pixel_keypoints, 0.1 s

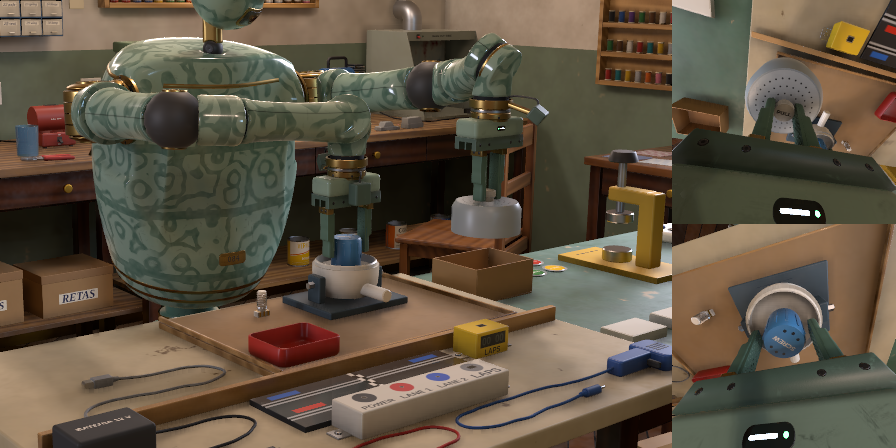R 17 38 1868, -1 98 20, 78 -12 62, 64. L 244 -51 1810, -1 98 20, -77 12 -63, 25. Base. Camera 533, 1 -98 -21

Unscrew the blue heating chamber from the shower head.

R510427500485536505532530495 L652341500644453504653450496 B500500500
